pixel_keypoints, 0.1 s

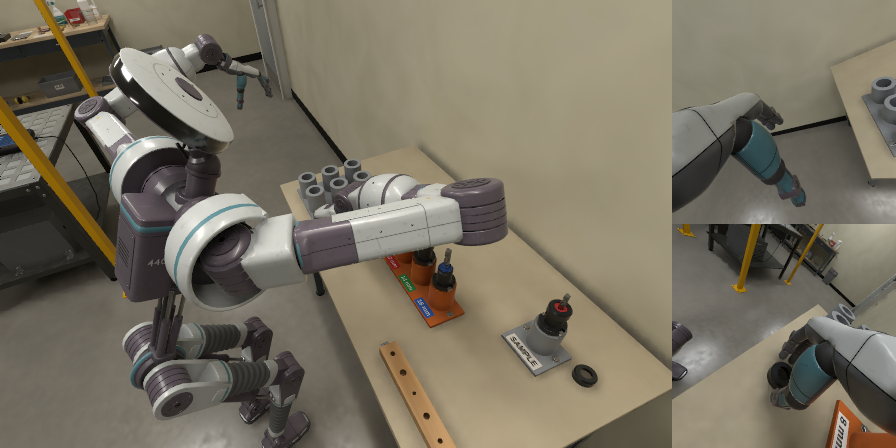R -23 45 1284, 10 73 67, -66 -46 59, 58, tips 21 19 153, 34 97 155, 9 98 154. L -334 -513 1466, 10 73 68, -74 51 -44, 119, tips 22 14 152, 30 -130 154, 6 -130 154. Camera 916, -10 -73 -68

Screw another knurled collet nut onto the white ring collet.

R489482504499526506487513501t500502500i500498500m500499500 L411268500404322500432304500
